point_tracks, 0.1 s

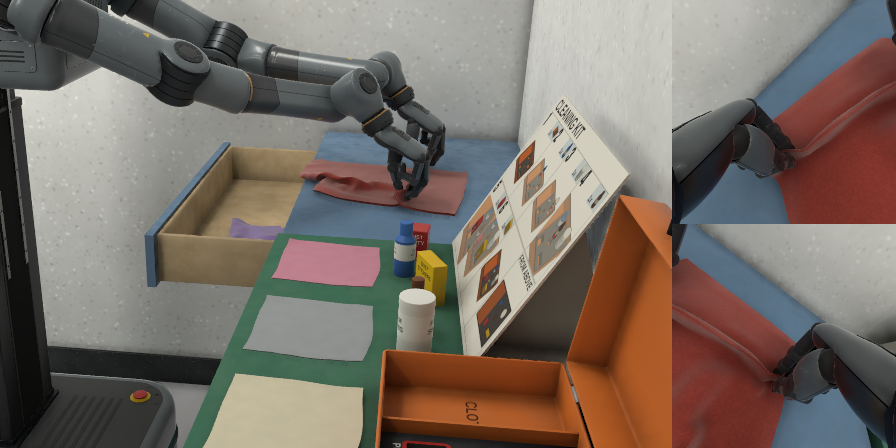R 140 -66 1598, -2 93 36, 97 11 -22, 1, tips 16 34 124, 24 52 125, 6 51 125, -13 40 59. L 192 -134 1778, -2 94 35, -97 -11 22, 0, tips 16 -35 125, 24 -51 125, 6 -51 125, -13 -41 58. Base. Camera 1336, 3 -93 -36
0: (409.4, 130.3, 1.555)
1: (400.9, 189.2, 1.600)
2: (411.4, 190.2, 1.596)
3: (0.016, 0.034, 0.124)
4: (0.024, 0.052, 0.125)
5: (0.006, 0.051, 0.125)
6: (-0.013, 0.040, 0.059)
10: (426.1, 107.9, 1.735)
11: (418.2, 161.5, 1.780)
12: (427.2, 162.3, 1.775)
13: (0.016, -0.035, 0.125)
14: (0.024, -0.051, 0.125)
15: (0.006, -0.051, 0.125)
16: (-0.013, -0.041, 0.058)
base: (0.000, 0.000, 0.000)

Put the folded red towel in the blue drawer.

0: (410.0, 121.7, 1.549)
1: (401.7, 181.1, 1.594)
2: (411.8, 182.1, 1.590)
3: (0.021, 0.071, 0.107)
4: (0.022, 0.031, 0.115)
5: (0.006, 0.035, 0.115)
6: (-0.013, 0.041, 0.058)
10: (426.6, 100.2, 1.730)
11: (418.8, 154.2, 1.774)
12: (427.9, 155.0, 1.769)
13: (0.022, -0.073, 0.106)
14: (0.022, -0.031, 0.116)
15: (0.006, -0.035, 0.115)
16: (-0.013, -0.042, 0.056)
